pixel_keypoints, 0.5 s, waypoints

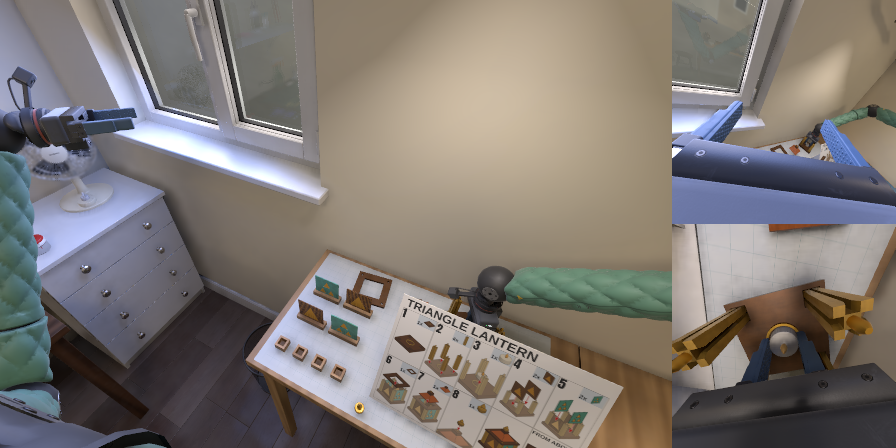R 396 301 907, 0 74 67, 9 -67 74, 36. L -415 -211 618, 89 -25 38, 46 44 -77, 110. Base. Camera 867, 0 -74 -67

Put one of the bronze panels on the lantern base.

R647616496637667491631635502 L219353501290350501294333501 B500500500
